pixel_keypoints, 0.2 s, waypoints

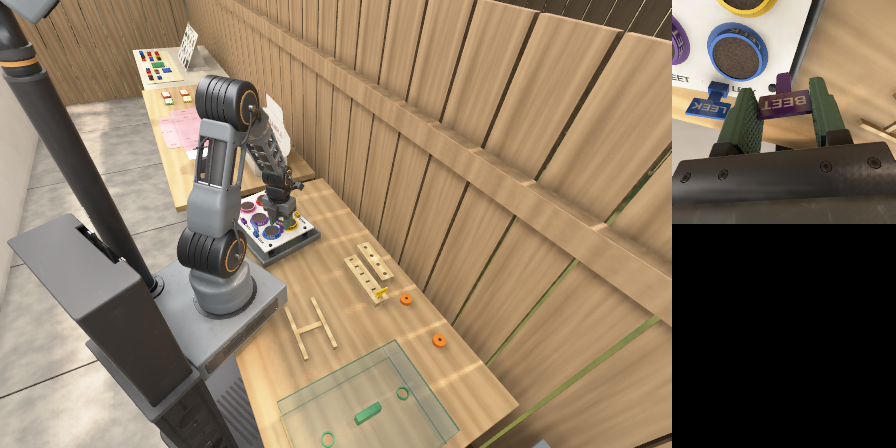R -187 -8 1097, -5 74 67, 91 31 -27, 44. Base. Camera 1691, 6 -74 -67

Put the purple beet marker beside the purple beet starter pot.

R426441516424479516436489514 B500500500
